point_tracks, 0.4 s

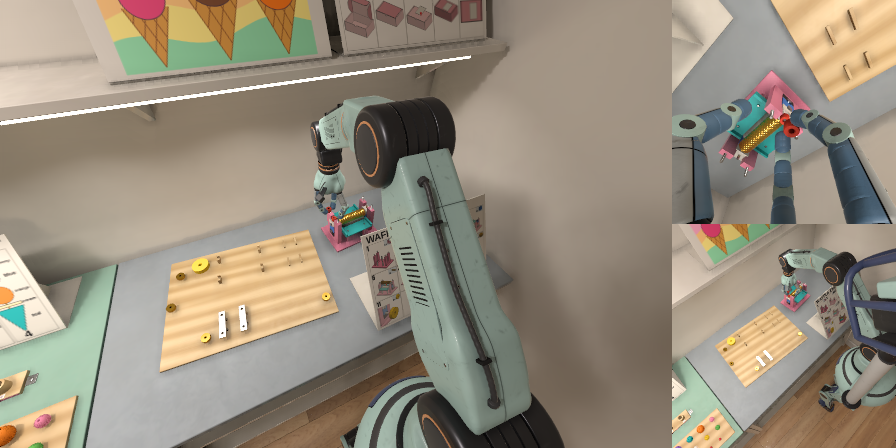R -17 -51 820, 2 69 72, -70 -51 51, 36, tips 0 -45 147, 15 8 151, -15 7 151. Base. Camera 754, 0 -69 -72
0: (328.5, 176.7, 0.733)
1: (335.8, 211.6, 0.805)
2: (323.9, 203.3, 0.834)
3: (0.000, -0.045, 0.147)
4: (0.015, 0.008, 0.151)
5: (-0.015, 0.007, 0.151)
base: (0.000, 0.000, 0.000)

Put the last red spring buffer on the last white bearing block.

0: (358.9, 164.3, 0.779)
1: (360.9, 197.5, 0.854)
2: (353.5, 191.1, 0.878)
4: (0.011, 0.007, 0.149)
5: (-0.010, 0.006, 0.150)
